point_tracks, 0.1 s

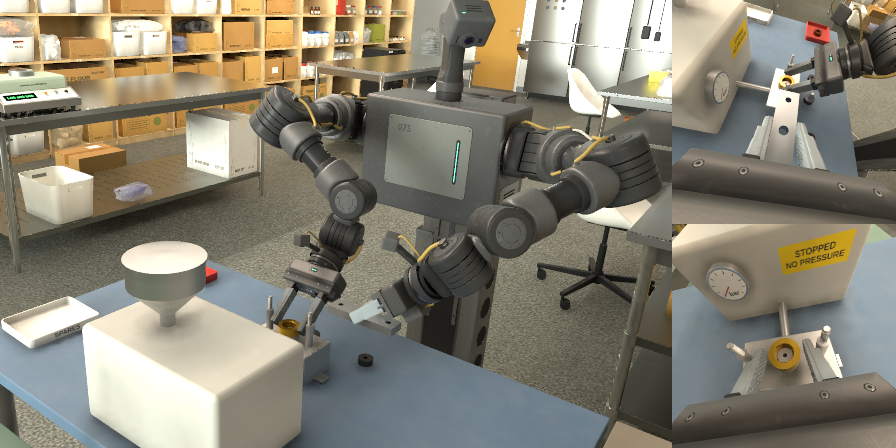R -86 185 1188, -47 79 -40, -83 -24 50, 51. L 49 148 1070, -65 42 63, 59 -25 77, 32. Base. Camera 1516, 5 -94 -34
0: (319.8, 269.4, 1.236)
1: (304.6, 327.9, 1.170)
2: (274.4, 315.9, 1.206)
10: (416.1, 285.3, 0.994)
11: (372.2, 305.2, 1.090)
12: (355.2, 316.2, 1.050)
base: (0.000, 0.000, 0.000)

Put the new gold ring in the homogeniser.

0: (319.9, 269.4, 1.236)
1: (305.7, 328.3, 1.169)
2: (273.4, 315.4, 1.207)
10: (416.4, 284.8, 0.994)
11: (367.3, 307.9, 1.078)
12: (360.8, 312.1, 1.062)
